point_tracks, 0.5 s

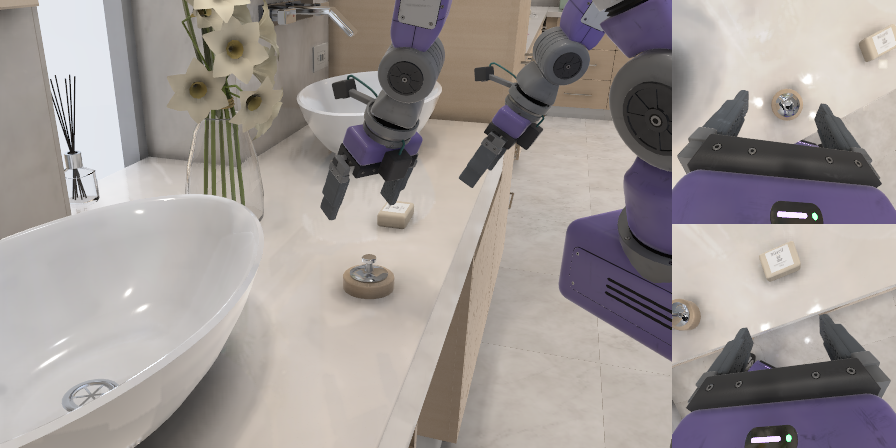R 244 -94 1101, -43 71 56, 48 -34 81, 94. L 35 -34 915, -24 69 69, 83 -21 51, 94. Camera 465, 0 -92 -38
0: (519.6, 110.3, 1.034)
1: (467.7, 177.1, 1.055)
2: (488.2, 158.9, 1.147)
10: (384.9, 132.5, 0.832)
11: (391.4, 191.3, 0.944)
12: (325.8, 207.0, 0.886)

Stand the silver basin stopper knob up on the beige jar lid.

0: (519.7, 110.3, 1.034)
1: (467.8, 177.1, 1.055)
2: (488.3, 158.9, 1.147)
10: (380.3, 111.4, 0.822)
11: (388.0, 175.0, 0.932)
12: (322.0, 190.2, 0.872)
